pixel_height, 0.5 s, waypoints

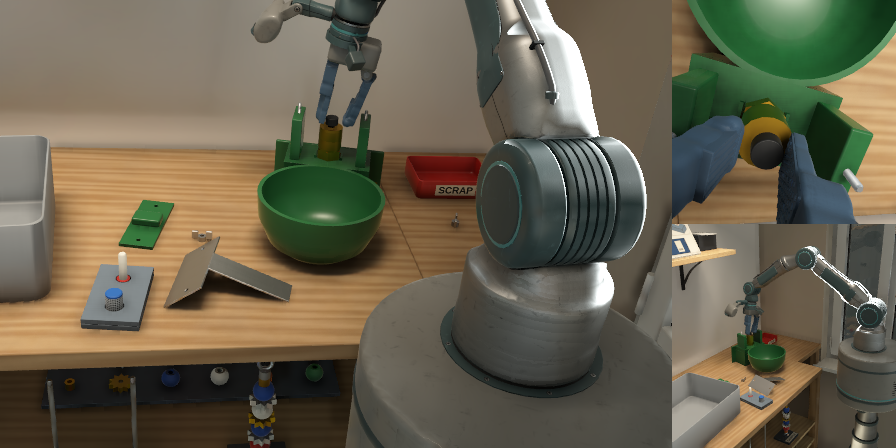R 37 562 1343, -15 99 1, -99 -15 6, 29. Base. Camera 741, 5 50 86, 100 -9 0

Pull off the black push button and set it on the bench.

R326115177500500500485 B500500500
